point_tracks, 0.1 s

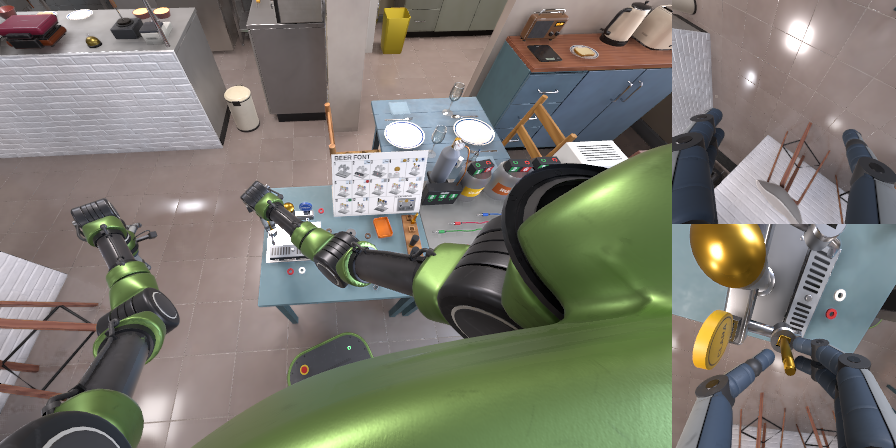R -265 -4 972, 3 57 82, 48 71 -51, 20, tips 0 -19 145, 12 18 146, -12 18 147. L -666 77 848, -33 14 93, 32 95 -3, 126, tips 0 75 145, 12 -74 147, -12 -74 147. Base. Head -23 60. Camera 1819, 0 -50 -87
0: (258.6, 202.3, 0.874)
1: (265.5, 218.3, 0.982)
2: (269.0, 225.6, 0.962)
3: (0.000, -0.019, 0.145)
4: (0.012, 0.018, 0.146)
5: (-0.012, 0.018, 0.147)
10: (123.2, 243.5, 0.736)
11: (146.0, 266.0, 0.846)
12: (133.2, 225.3, 0.850)
13: (0.000, 0.075, 0.145)
14: (0.012, -0.074, 0.147)
15: (-0.012, -0.074, 0.147)
base: (0.000, 0.000, 0.000)
head: (-0.409, 1.047)

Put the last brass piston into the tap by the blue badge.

0: (258.3, 201.1, 0.869)
1: (265.3, 217.3, 0.978)
2: (268.8, 224.8, 0.957)
3: (0.000, -0.020, 0.145)
4: (0.012, 0.018, 0.147)
